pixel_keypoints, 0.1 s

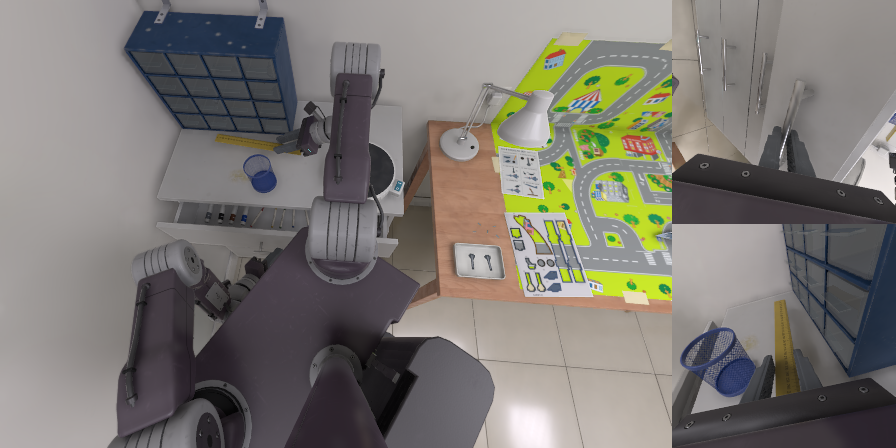R -181 -255 881, -86 8 51, 14 -91 38, 31. L -194 101 920, 36 -49 80, 4 -84 -53, 12. Camera 937, 0 -38 -93

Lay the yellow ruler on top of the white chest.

R473367501443385509444378495 L421577500442540503442547496
